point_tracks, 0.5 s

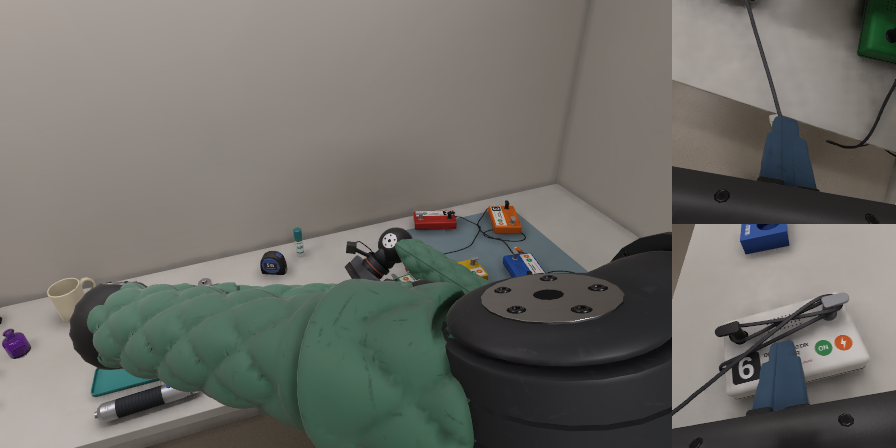R 4 200 1175, -69 71 14, -34 -49 80, 0. L 142 256 1022, -8 53 84, 93 -27 26, 0. Camera 845, -8 -84 -54
0: (370.0, 269.4, 1.158)
1: (338.0, 305.2, 1.167)
2: (335.2, 300.2, 1.183)
10: (412.0, 320.6, 0.921)
11: (403.9, 338.6, 1.025)
12: (395.7, 341.7, 1.020)

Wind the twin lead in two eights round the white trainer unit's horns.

0: (369.7, 272.3, 1.161)
1: (338.4, 308.5, 1.171)
2: (335.6, 303.5, 1.187)
10: (412.6, 324.8, 0.927)
11: (404.6, 342.3, 1.031)
12: (396.5, 345.3, 1.025)
